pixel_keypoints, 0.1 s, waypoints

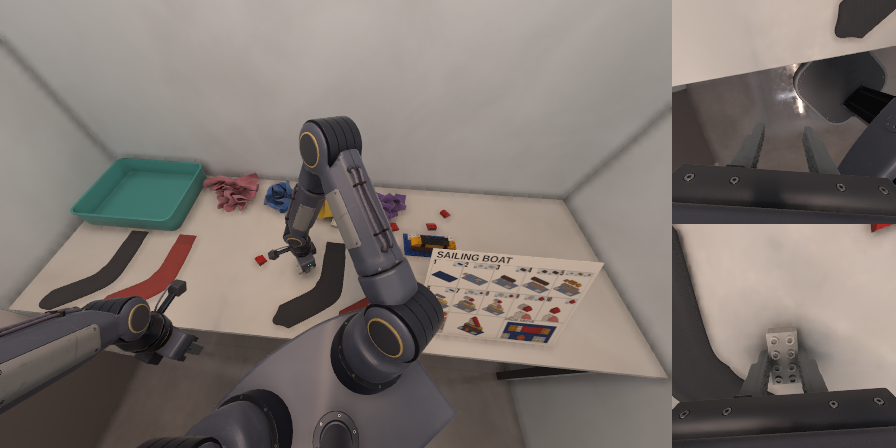R -111 149 863, 0 58 82, -47 -72 51, 31. L -340 278 550, 0 58 82, 94 28 -20, 44. Base. Head -33 55. Camera 811, 0 -58 -82

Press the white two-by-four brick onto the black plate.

R465530475469559487468552469 L320663500363687500341671500 B500500500 E504500
